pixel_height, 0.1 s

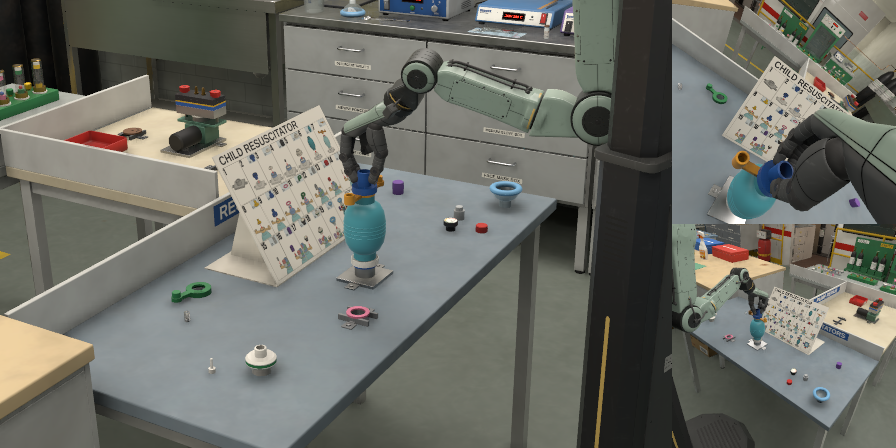R 45 760 2057, 0 100 0, -81 0 59, 18, tips 19 37 149, 31 74 150, 8 75 150, -13 51 67. Base. Camera 994, -1 39 92, 100 2 0

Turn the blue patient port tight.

R363173234500527500485t503522493i498489496m499489495r500500501 B500500500
